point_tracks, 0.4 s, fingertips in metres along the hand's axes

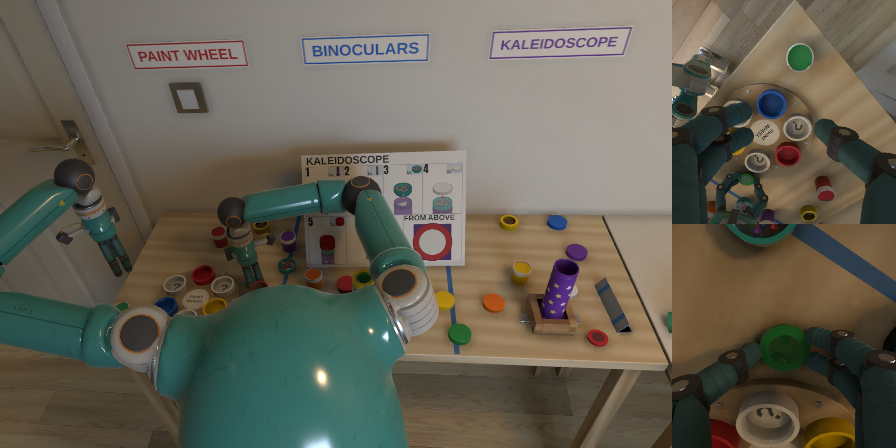R -219 147 1309, 8 74 67, 44 57 -69, 36, tips 0 -27 145, 12 25 147, -12 26 147. L -496 83 1132, 7 75 66, -59 -50 63, 50, tips 0 34 145, 12 -33 146, -12 -33 147. Base. Camera 984, -7 -74 -67
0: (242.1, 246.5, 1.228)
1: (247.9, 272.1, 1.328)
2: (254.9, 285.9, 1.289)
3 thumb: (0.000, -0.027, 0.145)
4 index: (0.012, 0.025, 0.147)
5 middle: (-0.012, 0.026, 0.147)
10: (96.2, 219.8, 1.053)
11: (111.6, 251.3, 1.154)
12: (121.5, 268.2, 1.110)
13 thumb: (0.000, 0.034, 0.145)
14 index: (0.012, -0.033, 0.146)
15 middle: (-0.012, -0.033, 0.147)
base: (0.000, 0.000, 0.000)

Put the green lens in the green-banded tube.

0: (238.5, 227.6, 1.178)
1: (247.1, 257.1, 1.272)
2: (249.7, 268.1, 1.243)
3 thumb: (0.000, -0.023, 0.144)
4 index: (0.012, 0.022, 0.146)
5 middle: (-0.012, 0.022, 0.146)
10: (96.2, 219.7, 1.052)
11: (111.6, 251.2, 1.154)
12: (121.6, 268.3, 1.109)
13 thumb: (0.000, 0.033, 0.145)
